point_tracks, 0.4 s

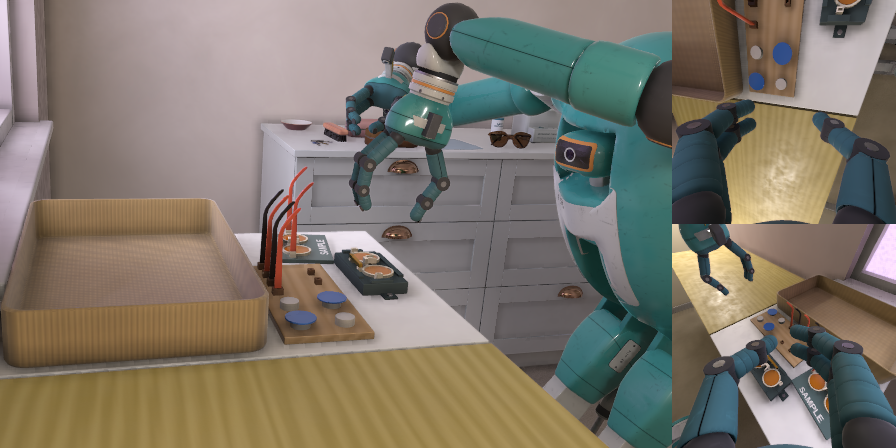R 51 -168 1270, -39 61 -69, -92 -23 32, 14, tips 0 -16 145, 12 15 146, -12 15 146. L 74 -27 1005, -32 92 22, 90 22 37, 64, tips 0 41 145, 12 -40 146, -12 -40 147. Base. Camera 432, 7 -96 -28
0: (389.3, 89.3, 1.353)
1: (374.6, 125.6, 1.265)
2: (356.1, 121.9, 1.276)
3: (0.000, -0.016, 0.145)
4: (0.012, 0.015, 0.146)
5: (-0.012, 0.015, 0.146)
10: (421.2, 117.1, 0.978)
11: (417.4, 209.8, 1.020)
12: (362.4, 195.2, 0.990)
13: (0.000, 0.041, 0.145)
14: (0.012, -0.040, 0.146)
15: (-0.012, -0.040, 0.147)
base: (0.000, 0.000, 0.000)

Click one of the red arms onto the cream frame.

0: (389.2, 116.4, 1.321)
1: (356.1, 149.2, 1.239)
2: (339.8, 144.8, 1.258)
10: (421.2, 117.2, 0.979)
11: (417.5, 209.9, 1.021)
12: (362.4, 195.3, 0.990)
14: (0.012, -0.040, 0.147)
